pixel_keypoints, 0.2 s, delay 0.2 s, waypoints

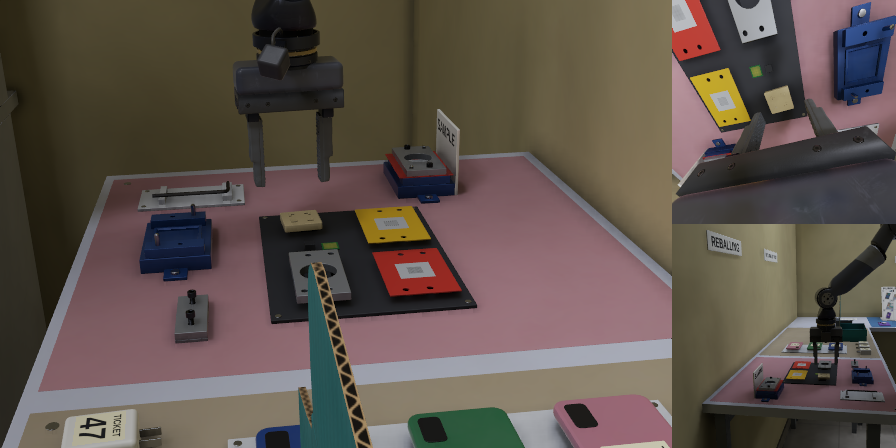R -49 -57 935, 2 93 37, -98 9 -18, 60. Camera 368, -2 -93 -37

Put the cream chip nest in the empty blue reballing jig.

R456293510490448509428457511
